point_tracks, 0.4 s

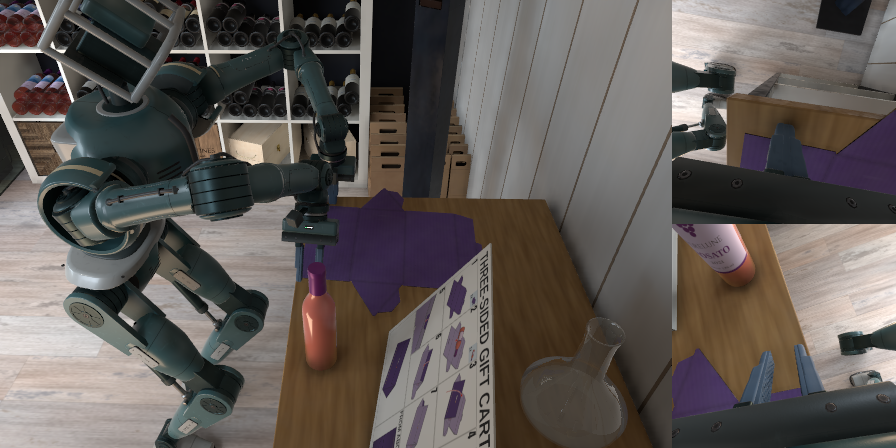R -57 108 1092, -6 98 18, -99 -8 11, 26. L -8 -66 1359, 0 76 65, 99 8 -9, 0. Base. Camera 834, -1 -77 -64
0: (310.5, 217.9, 1.071)
1: (318.5, 276.0, 1.090)
2: (296.5, 273.9, 1.095)
10: (331.6, 158.6, 1.280)
11: (335.8, 197.8, 1.358)
12: (328.1, 197.2, 1.360)
base: (0.000, 0.000, 0.000)

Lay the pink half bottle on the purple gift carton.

0: (324.4, 211.4, 1.017)
1: (345.3, 276.4, 1.003)
2: (291.6, 270.9, 1.016)
